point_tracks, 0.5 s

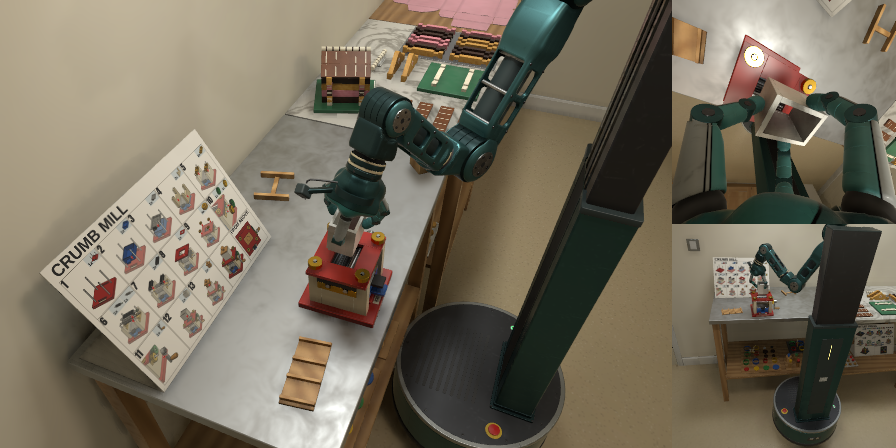R 20 0 929, -13 49 86, 37 -78 50, 56, tips 0 -34 151, 33 19 152, -32 18 152. Base. Camera 1700, 0 -72 -69
0: (356.9, 187.1, 0.825)
1: (338.5, 239.6, 0.910)
2: (353.1, 207.4, 0.948)
3: (0.000, -0.034, 0.151)
4: (0.033, 0.019, 0.152)
5: (-0.032, 0.018, 0.152)
base: (0.000, 0.000, 0.000)

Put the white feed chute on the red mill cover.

0: (358.5, 193.4, 0.830)
1: (341.9, 242.2, 0.917)
2: (353.0, 216.2, 0.948)
3: (0.000, -0.027, 0.150)
4: (0.018, 0.014, 0.148)
5: (-0.017, 0.012, 0.147)
